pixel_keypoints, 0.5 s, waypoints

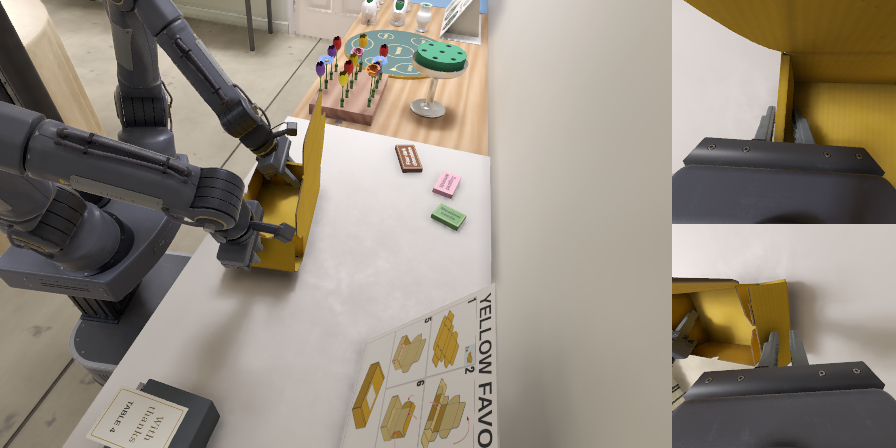R -155 56 740, 5 41 91, -14 91 -40, 15. L -101 -120 1006, 50 51 70, -13 84 -53, 24. Base. Camera 686, 6 -68 -73

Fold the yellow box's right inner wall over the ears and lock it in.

R402492505425504515416558494 L432390504460443503462424503 B500500500
